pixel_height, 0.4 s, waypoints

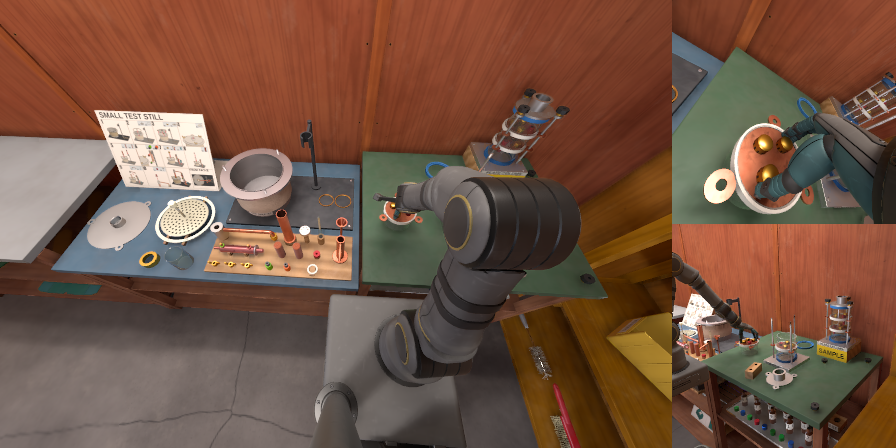R 214 595 446, -3 100 6, 52 -3 85, 69, tips 13 0 105, 18 82 106, 4 81 105. Base. Camera 667, 0 84 54, 100 0 0

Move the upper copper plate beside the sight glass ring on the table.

R400207072500500500506t500497500i500503499m500504500 B500500500
